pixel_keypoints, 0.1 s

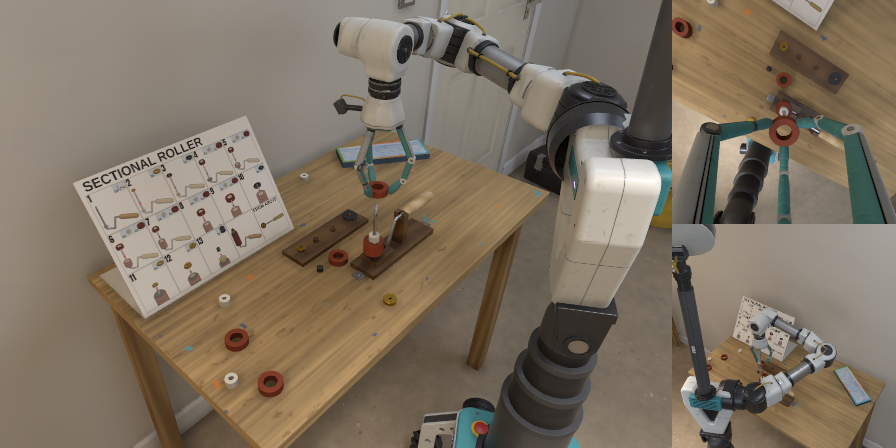R 86 -76 1048, -1 81 59, 68 -43 60, 40, tips 0 -26 198, 22 14 199, -23 13 199. Base. Camera 1555, 1 -80 -59

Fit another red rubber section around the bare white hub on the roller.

R544366500533450504547438496t500523493i469483488m530483489 B500500500
